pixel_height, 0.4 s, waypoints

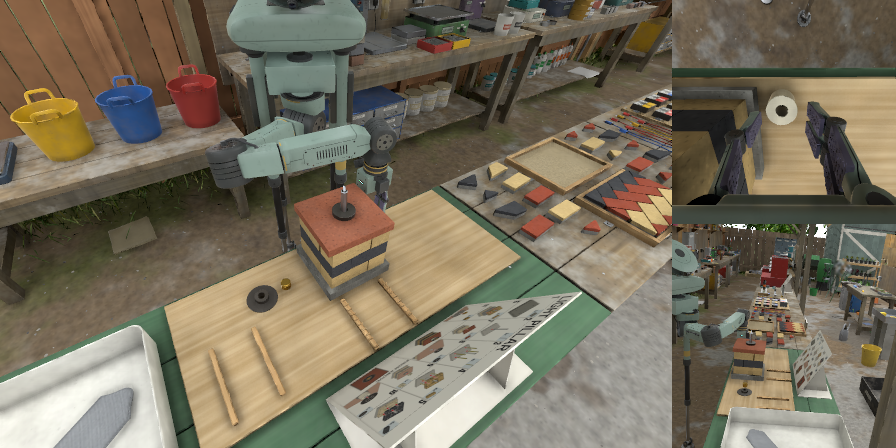R 110 624 689, 0 100 0, 85 0 52, 57. Base. Camera 715, 1 70 71, 100 -1 0

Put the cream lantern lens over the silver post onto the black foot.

R367221041500500500500 B500500500
